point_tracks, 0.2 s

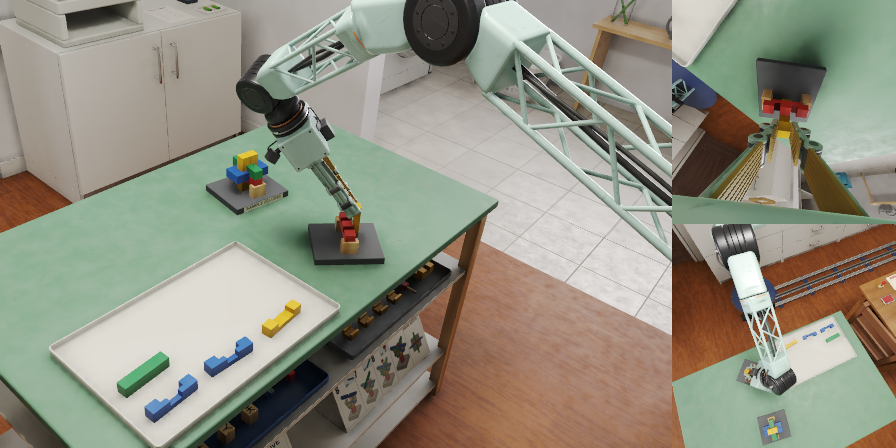R 28 -46 1424, 49 66 57, -14 -58 80, 23. Camera 890, 9 -82 -57
0: (320.5, 163.9, 1.356)
1: (349.1, 207.7, 1.407)
2: (346.2, 197.0, 1.441)

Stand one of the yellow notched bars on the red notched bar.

0: (319.6, 163.9, 1.355)
1: (348.0, 206.6, 1.410)
2: (345.7, 198.2, 1.437)
